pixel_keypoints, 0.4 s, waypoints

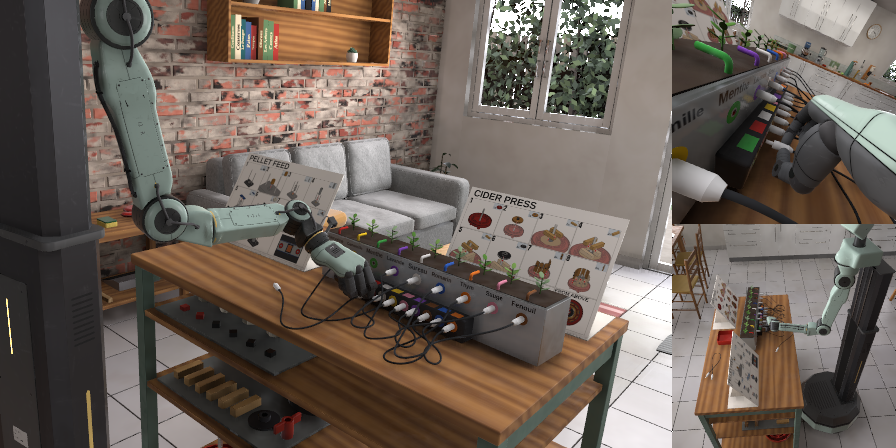R 64 184 1510, 32 91 28, 64 1 -77, 1, tips 23 41 128, 25 67 130, 8 54 76, -14 52 67. Base. Camera 1468, 5 -96 -28

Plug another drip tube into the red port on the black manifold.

R511548499525610501529610505t501508496i501493496m500500500r500500500 B500500501
